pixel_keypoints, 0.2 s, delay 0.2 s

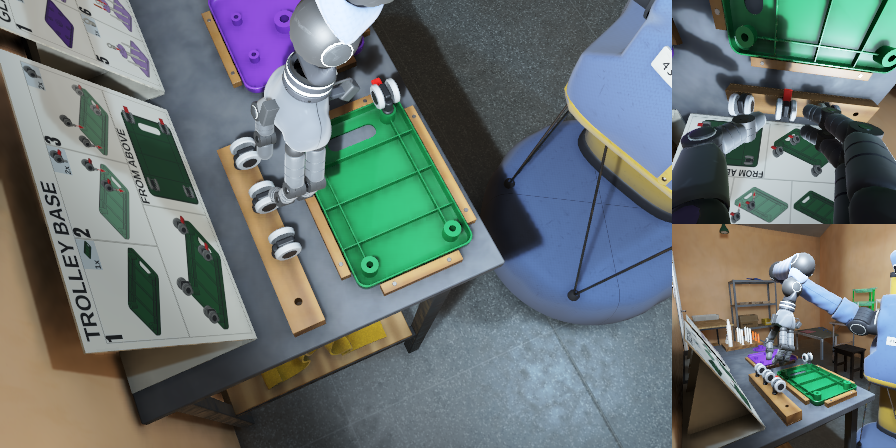R -83 -78 881, -28 48 83, 46 83 -33, 47, tips 0 -36 177, 15 34 178, -15 34 178. Base. Camera 917, -4 -35 -94

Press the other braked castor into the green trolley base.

R456347503428396502445451503t500500500i500500500m500499500 B500500500
